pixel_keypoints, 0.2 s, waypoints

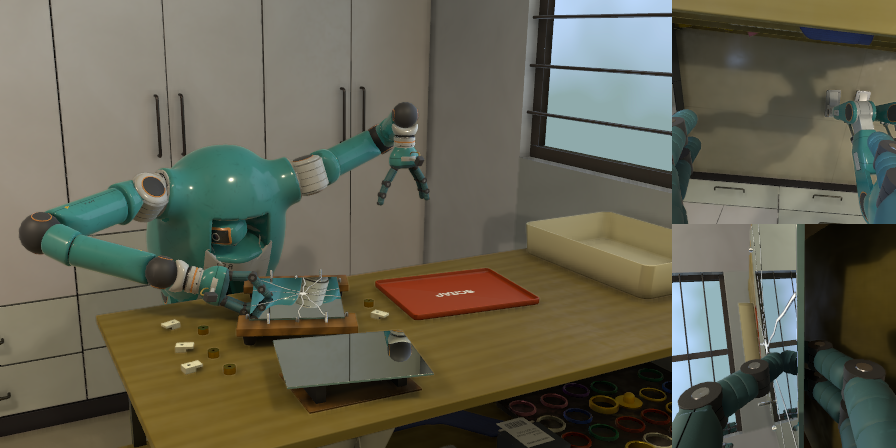R -160 165 1674, 96 25 11, -26 94 21, 0, tips 0 -7 144, 12 8 147, -12 7 146. L 191 -76 2125, 0 96 26, -88 13 -46, 126, tips 0 75 145, 12 -74 147, -12 -74 147. Base. Camera 640, 0 -97 -26

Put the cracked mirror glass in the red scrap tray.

R377587499431596499427613500t500525484i500476487m500476487 L567397500 B500500500
